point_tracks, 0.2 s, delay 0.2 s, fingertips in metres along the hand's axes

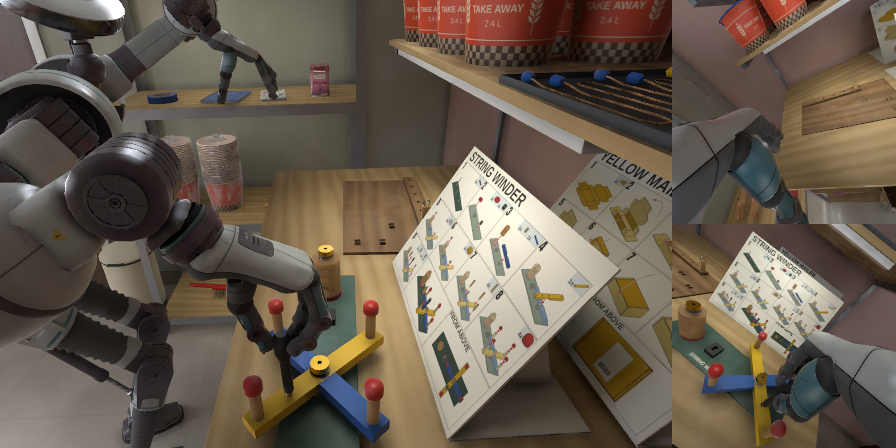R -69 140 501, 3 89 46, 99 -9 11, 14, tips 22 40 153, 33 74 154, 8 74 154. L -243 -354 1111, 2 88 47, -91 21 -35, 119, tips 21 14 152, 30 -130 154, 6 -130 154. Camera 1406, -2 -88 -47
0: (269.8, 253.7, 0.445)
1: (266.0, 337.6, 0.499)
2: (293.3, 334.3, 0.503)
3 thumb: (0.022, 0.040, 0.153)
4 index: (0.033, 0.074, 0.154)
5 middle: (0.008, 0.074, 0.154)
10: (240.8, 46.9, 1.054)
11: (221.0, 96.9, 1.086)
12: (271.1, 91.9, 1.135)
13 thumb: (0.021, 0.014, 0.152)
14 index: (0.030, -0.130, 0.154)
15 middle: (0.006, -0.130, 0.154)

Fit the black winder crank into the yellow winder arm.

0: (270.9, 255.5, 0.447)
1: (272.5, 338.2, 0.502)
2: (288.7, 336.2, 0.504)
3 thumb: (0.022, 0.056, 0.148)
4 index: (0.032, 0.066, 0.151)
5 middle: (0.008, 0.065, 0.150)
